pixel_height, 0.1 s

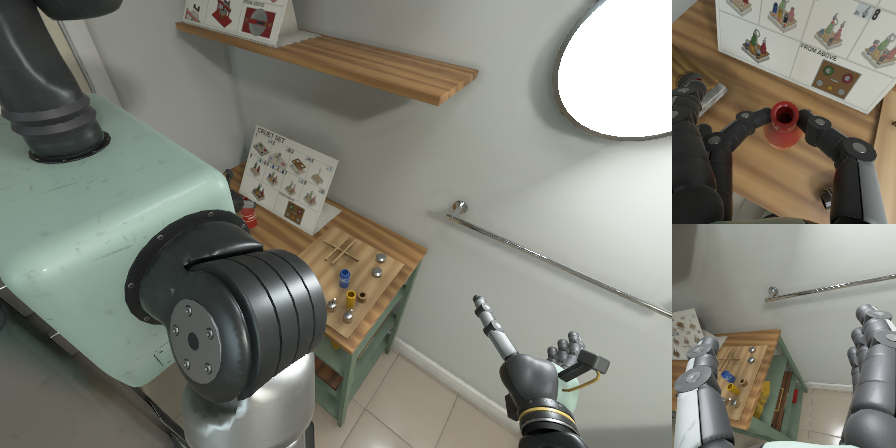R 323 459 258, 32 21 92, 90 25 -37, 126, tips 0 -75 145, 23 74 147, 0 74 147, -23 74 147. L -282 670 813, 20 62 76, 97 1 -26, 19, tips 0 20 144, 23 -78 145, 0 -17 146, -23 -81 144. Base. Camera 851, 3 68 73, 100 -4 0

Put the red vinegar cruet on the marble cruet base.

R522325393i500500500m500500500r500500500 L241199181500493500485t500488495m500518493r500500500 B500500500
